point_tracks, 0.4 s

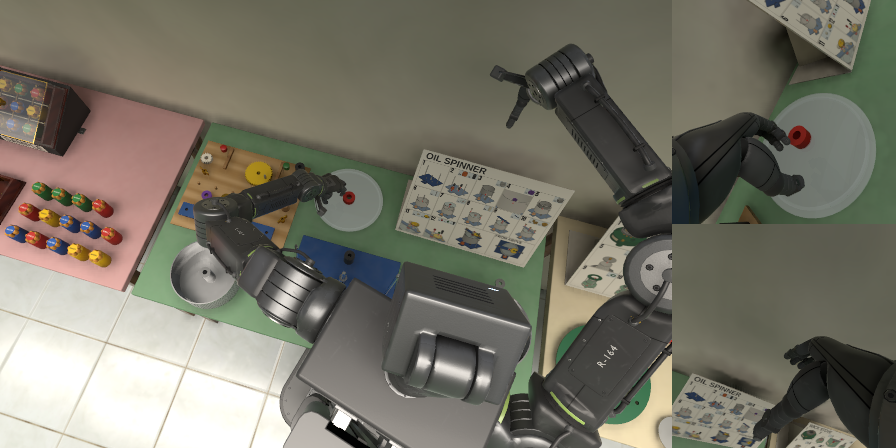R 349 -227 785, -3 36 93, 52 -79 33, 81, tips 13 -10 103, 18 89 104, 3 90 105, -11 90 102, -24 88 86. L -9 -85 1302, -2 36 93, -80 56 -23, 42, tips 13 -12 104, 20 -67 106, 6 -67 105, -9 -34 55, -18 -32 50. Base. Camera 2055, 3 -36 -93
0: (552.7, 56.6, 0.673)
1: (509.5, 122.2, 0.768)
2: (529.2, 85.1, 0.801)
3: (0.013, -0.010, 0.103)
4: (0.018, 0.089, 0.104)
5: (0.003, 0.090, 0.105)
6: (-0.011, 0.090, 0.102)
7: (-0.024, 0.088, 0.086)
10: (332.9, 178.5, 1.190)
11: (324.2, 201.4, 1.294)
12: (340.0, 190.7, 1.309)
13: (0.013, -0.012, 0.104)
14: (0.020, -0.067, 0.106)
15: (0.006, -0.067, 0.105)
16: (-0.009, -0.034, 0.055)
17: (-0.018, -0.032, 0.050)
base: (0.000, 0.000, 0.000)

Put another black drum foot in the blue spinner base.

0: (552.4, 56.6, 0.672)
1: (509.1, 122.2, 0.768)
2: (528.9, 85.1, 0.801)
10: (314.3, 157.8, 1.192)
11: (308.4, 184.6, 1.294)
12: (321.4, 169.4, 1.315)
13: (0.013, -0.009, 0.104)
14: (0.020, -0.069, 0.106)
15: (0.006, -0.070, 0.105)
